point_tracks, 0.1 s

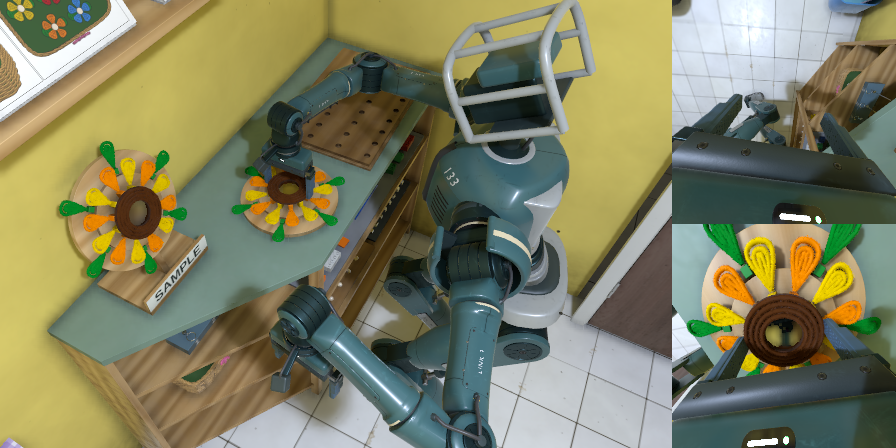R -116 -94 1339, -3 63 77, -90 -35 26, 105. L -51 255 954, -2 62 79, -80 -48 36, 110. Base. Camera 1840, 3 -63 -78
0: (285.6, 148.2, 1.246)
1: (310.3, 193.0, 1.323)
2: (265.6, 176.0, 1.355)
10: (304.4, 338.0, 0.860)
11: (277.4, 348.2, 0.977)
12: (335.7, 391.4, 0.931)
base: (0.000, 0.000, 0.000)

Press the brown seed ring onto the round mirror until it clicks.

0: (286.2, 148.2, 1.246)
1: (308.9, 192.4, 1.325)
2: (267.7, 176.7, 1.354)
10: (304.6, 338.2, 0.860)
11: (277.7, 348.4, 0.978)
12: (335.9, 391.6, 0.931)
